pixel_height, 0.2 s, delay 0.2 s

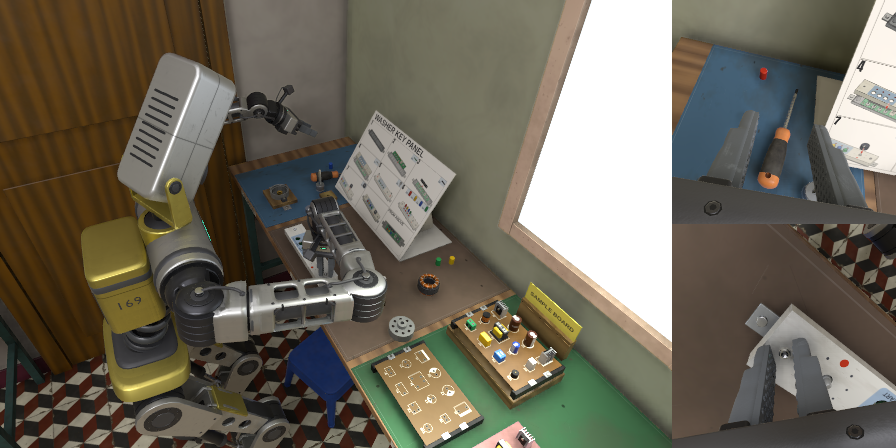R -23 892 867, 1 100 0, -98 1 20, 15. L -83 732 1358, 72 59 37, 45 1 -89, 40. Base. Camera 932, 0 64 77, 100 0 0

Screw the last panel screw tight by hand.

R325270041500474501500 L309129200 B500500500
